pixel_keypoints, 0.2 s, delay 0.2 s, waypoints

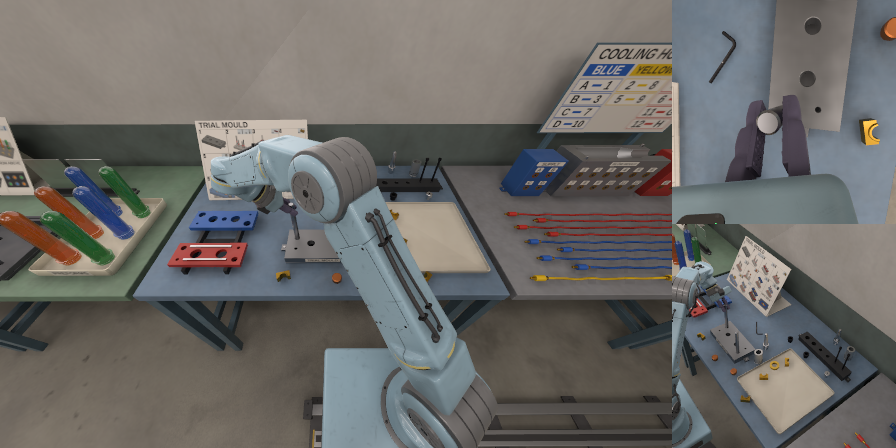R -126 -37 656, 62 40 68, 26 71 -66, 15. Base. Head 0 47. Camera 617, 0 -68 -73

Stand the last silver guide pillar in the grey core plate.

R423454511457480503457487518 B500500500 E499500
